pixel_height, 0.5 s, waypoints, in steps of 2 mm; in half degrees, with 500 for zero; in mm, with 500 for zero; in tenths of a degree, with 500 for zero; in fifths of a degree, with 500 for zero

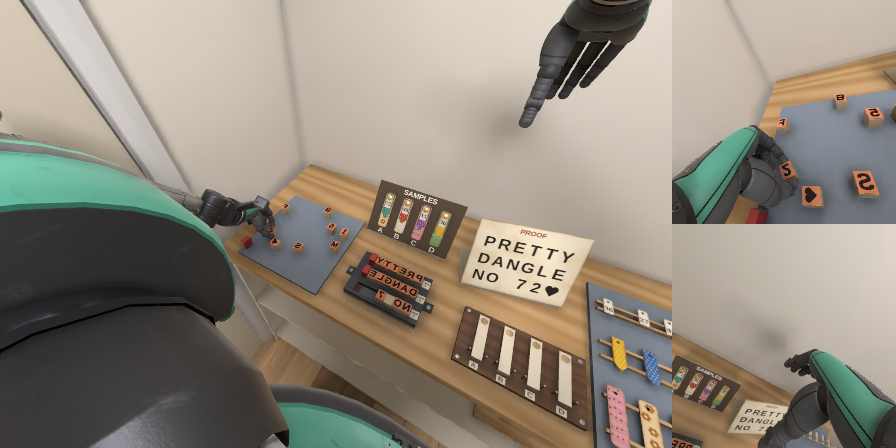R 281 165 376, 0 100 0, 60 0 80, 96, tips 15 -12 123, 21 106 124, 4 106 125, -13 107 122, -28 104 102. L -200 552 481, 25 97 -1, -5 0 -100, 11, tips 15 -29 124, 15 -67 125, 6 -44 74, -10 -40 66, -21 -40 60. Base. Head 37 46. Camera 1390, -2 74 67, 100 3 0

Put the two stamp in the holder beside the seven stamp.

R536101612 L269229419500500500489t501485495i502515495m500500497r500500497l500500498 B500500500
